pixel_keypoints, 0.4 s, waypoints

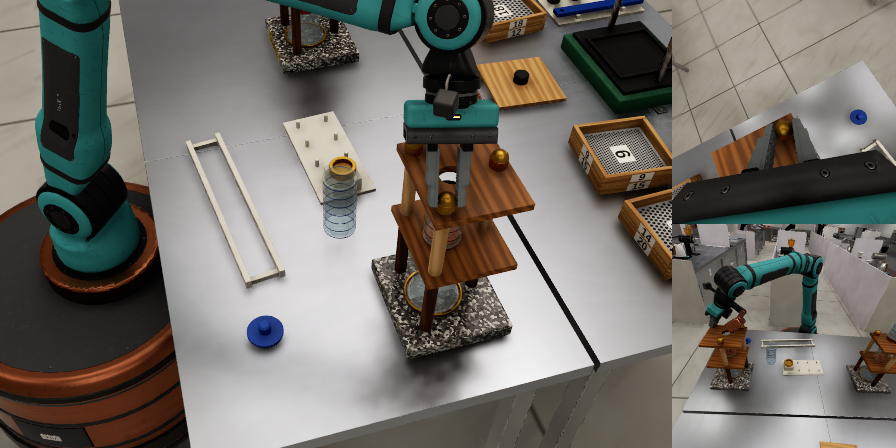R 142 -35 950, 0 95 32, -100 1 -1, 24. Base. Camera 1008, 0 -67 -75

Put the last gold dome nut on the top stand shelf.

R613319501622459501596459501 B500500500
